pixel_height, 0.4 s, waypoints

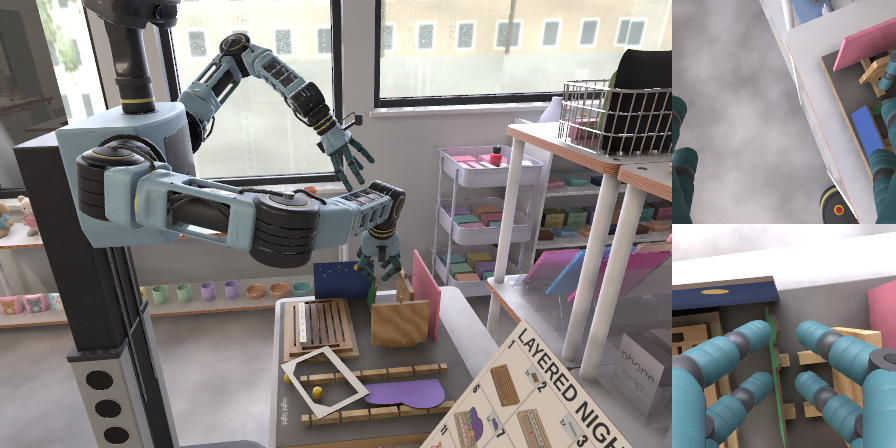R 88 502 889, -1 93 37, 100 2 -2, 14, tips 19 -15 131, 19 15 131, -19 15 131, -19 -15 131. L 54 312 1058, 57 82 -5, -26 12 -96, 112, tips 19 66 131, 19 -66 131, -19 -66 131, -19 66 131. Base. Camera 637, -1 39 92, 100 2 0

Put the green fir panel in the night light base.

R371290077503493498501i500500501m500500500r500499500 L359171326i500500500m500500500 B500500500
